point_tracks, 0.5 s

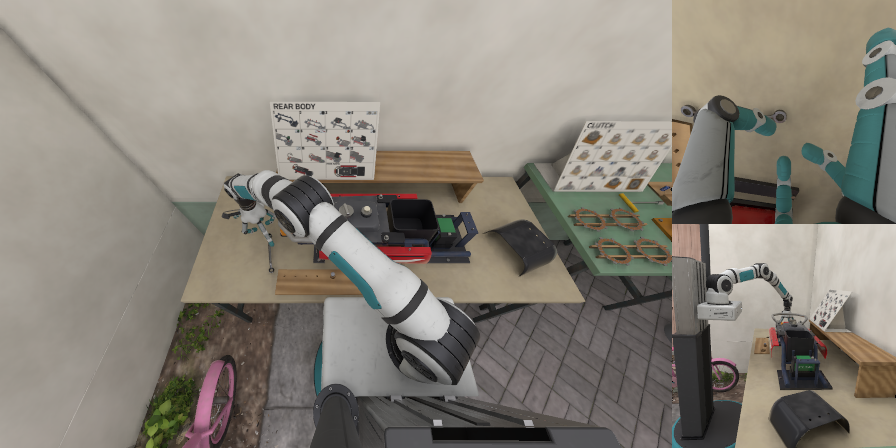R -324 8 965, 2 53 85, 61 -68 41, 41, tips 0 -27 133, 113 -37 129, 17 24 133, -17 23 133, -111 -36 131. Base. Head 0 57. Camera 906, 0 -54 -84
0: (250.4, 208.5, 0.863)
1: (254.4, 229.7, 0.953)
2: (265.0, 220.0, 0.978)
3: (0.000, -0.027, 0.133)
4: (0.113, -0.037, 0.129)
5: (0.017, 0.024, 0.133)
6: (-0.017, 0.023, 0.133)
7: (-0.111, -0.036, 0.131)
base: (0.000, 0.000, 0.000)
head: (0.001, 0.996)

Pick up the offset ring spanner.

0: (254.9, 214.5, 0.898)
1: (258.1, 234.2, 0.988)
2: (267.8, 225.4, 1.012)
3: (0.000, -0.027, 0.132)
4: (0.114, -0.037, 0.129)
5: (0.015, 0.021, 0.133)
6: (-0.016, 0.021, 0.133)
7: (-0.113, -0.037, 0.129)
